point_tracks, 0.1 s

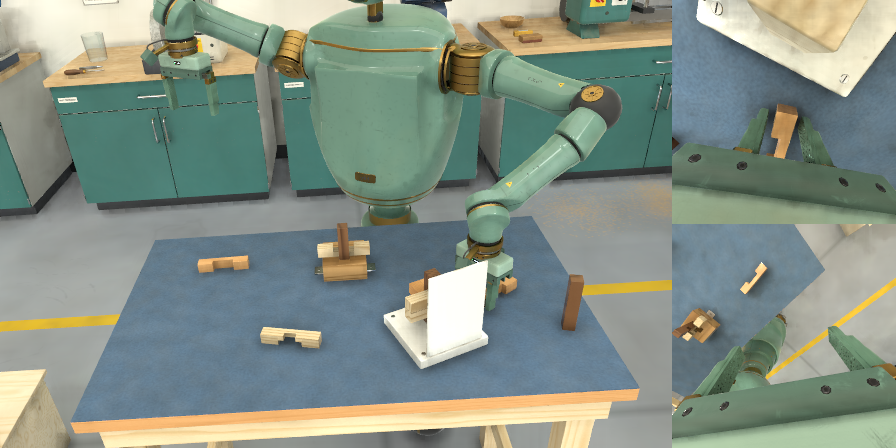R -326 -269 1312, 6 86 51, -88 -20 44, 110. L 305 156 1204, 7 86 51, -59 -37 72, 40. Base. Camera 785, -6 -86 -51
0: (182.4, 52.8, 1.251)
1: (215.1, 108.8, 1.283)
2: (171.4, 102.7, 1.340)
10: (483.3, 249.6, 1.143)
11: (469.2, 290.8, 1.226)
12: (491.2, 304.2, 1.182)
base: (0.000, 0.000, 0.000)

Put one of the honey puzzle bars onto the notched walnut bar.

0: (182.3, 52.9, 1.251)
1: (215.0, 108.9, 1.284)
2: (171.3, 102.7, 1.340)
10: (483.2, 249.9, 1.143)
11: (476.2, 295.4, 1.211)
12: (483.6, 299.9, 1.197)
